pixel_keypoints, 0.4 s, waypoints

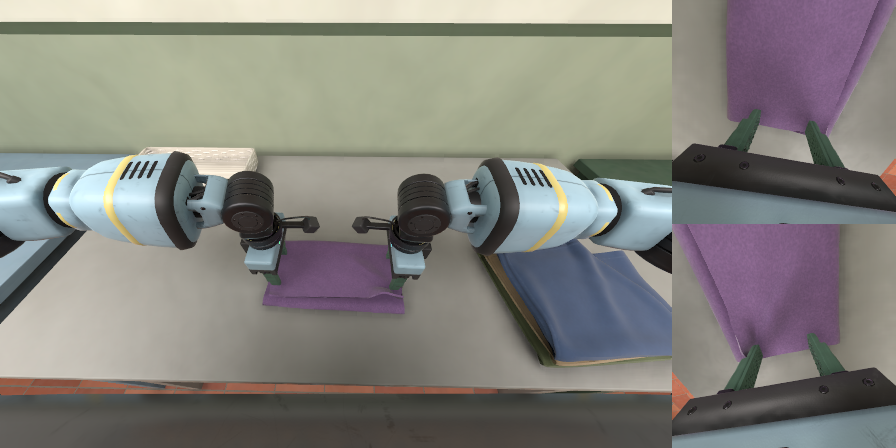R 126 100 494, 0 61 79, 5 -79 61, 64. L -127 92 500, 0 59 81, -5 80 -59, 63. Base. Head 0 50. Camera 482, 0 -64 -77

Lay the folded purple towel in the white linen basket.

R570537486559611476554559485 L430528496438600485446550493 B500500500
